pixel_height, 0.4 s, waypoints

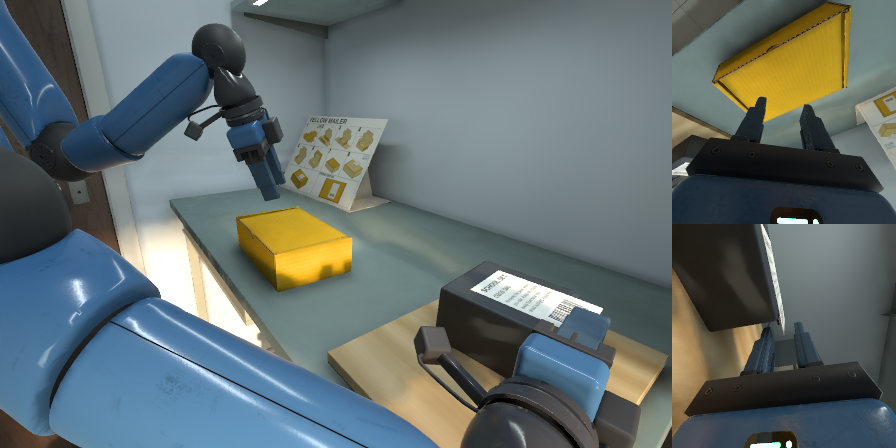R 237 206 254, 73 0 69, 0 -100 0, 30. L -113 136 584, 26 94 22, 3 -24 97, 49. Base. Camera 298, 0 34 94, 100 -1 0

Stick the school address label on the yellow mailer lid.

R587330092500500500490 L273184162 B500500500
